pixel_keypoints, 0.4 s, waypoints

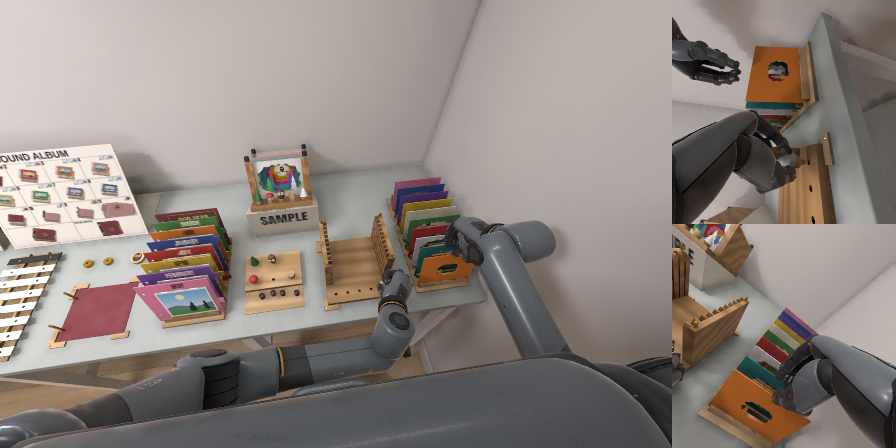R 308 62 700, 0 57 82, -14 -81 57, 13, tips 17 32 124, 25 62 125, 6 62 125, -13 40 67. L 139 168 759, -33 -1 94, -73 63 -26, 5, tips 17 -32 123, 25 -62 124, 6 -45 64, -14 -43 56. Base. Head -8 55. Camera 776, 0 -57 -82

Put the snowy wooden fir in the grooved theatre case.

R635494500t500500500i500500500m500500500r500500501 L571602502546589505550583502t502489497i499510497m500500500r500500500 B500500500
